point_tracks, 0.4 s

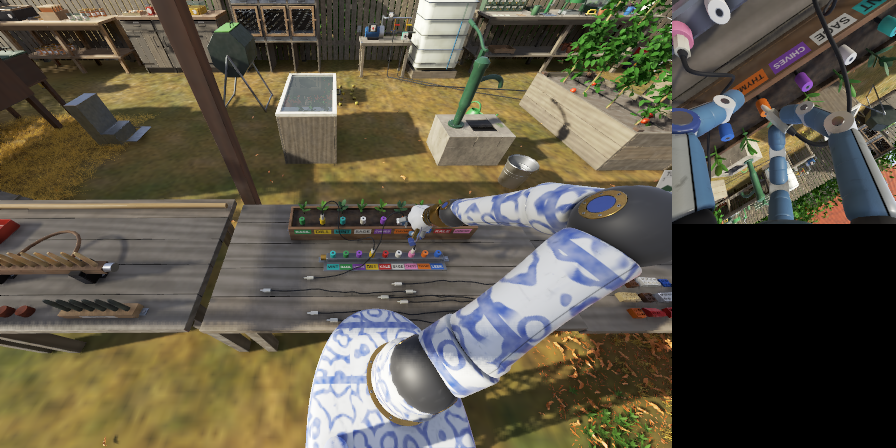R 257 -12 834, -22 7 97, -49 -87 -5, 35, tips 0 -52 147, 12 -3 142, -11 -2 141. Base. Head 0 51. Camera 826, 0 -63 -78
0: (423.5, 216.7, 0.718)
1: (407.6, 226.2, 0.836)
2: (400.6, 213.3, 0.833)
3: (0.000, -0.052, 0.147)
4: (0.012, -0.003, 0.142)
5: (-0.011, -0.002, 0.141)
base: (0.000, 0.000, 0.000)
head: (-0.005, 0.893)

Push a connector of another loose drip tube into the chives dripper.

0: (406.4, 213.8, 0.768)
1: (388.5, 214.7, 0.886)
2: (386.4, 202.3, 0.872)
3: (0.000, -0.052, 0.146)
4: (-0.008, -0.004, 0.130)
5: (0.009, -0.004, 0.129)
head: (-0.004, 0.893)
